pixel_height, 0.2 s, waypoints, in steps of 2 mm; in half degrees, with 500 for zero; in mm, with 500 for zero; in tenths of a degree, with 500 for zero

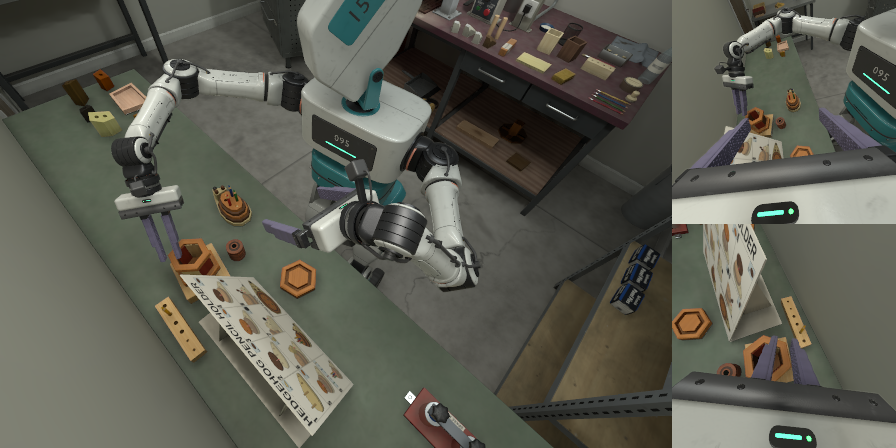R -366 746 370, 17 82 -55, -96 1 -29, 25. L -40 523 368, -59 60 54, 72 10 69, 128. Base. Camera 1789, 6 84 54, 100 -7 0

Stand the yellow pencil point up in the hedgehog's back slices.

R160273515499506501500 L297208633 B500500500
